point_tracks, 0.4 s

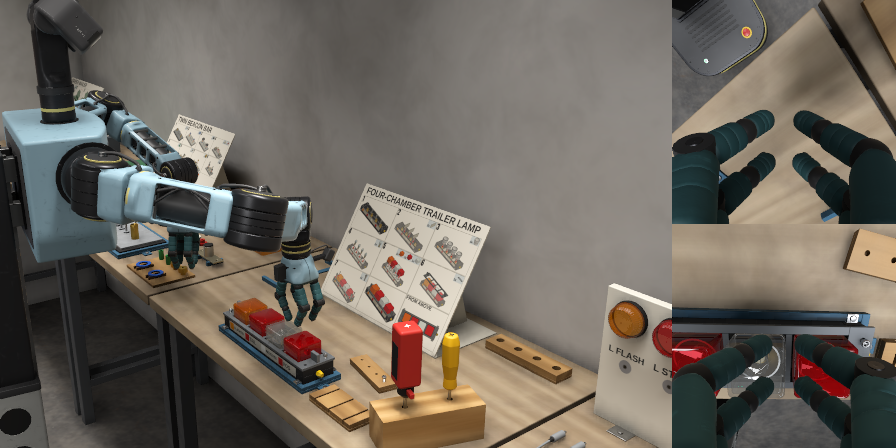R -73 187 1590, 4 94 33, 62 23 -75, 15, tips 18 -16 131, 19 16 131, -19 16 131, -19 -16 131. L -365 90 1869, 1 94 33, 6 -33 94, 13, tips 18 14 131, 19 -15 131, -19 -14 131, -19 15 131. Base. Camera 1666, -1 -94 -33
0: (296.0, 259.7, 1.550)
1: (294.5, 310.8, 1.603)
2: (304.5, 316.4, 1.577)
3: (0.018, -0.016, 0.131)
4: (0.019, 0.016, 0.131)
5: (-0.019, 0.016, 0.131)
6: (-0.019, -0.016, 0.131)
10: (181.0, 213.0, 1.830)
11: (186.2, 257.4, 1.885)
12: (182.9, 262.5, 1.854)
13: (0.018, 0.014, 0.131)
14: (0.019, -0.015, 0.131)
15: (-0.019, -0.014, 0.131)
16: (-0.019, 0.015, 0.131)
base: (0.000, 0.000, 0.000)

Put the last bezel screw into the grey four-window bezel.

0: (344.3, 278.9, 1.485)
1: (337.6, 332.8, 1.533)
2: (353.3, 336.7, 1.516)
3: (0.018, -0.015, 0.131)
4: (0.019, 0.015, 0.131)
10: (181.1, 213.0, 1.830)
11: (186.1, 257.4, 1.885)
12: (182.9, 262.5, 1.854)
13: (0.018, 0.015, 0.131)
16: (-0.019, 0.014, 0.131)
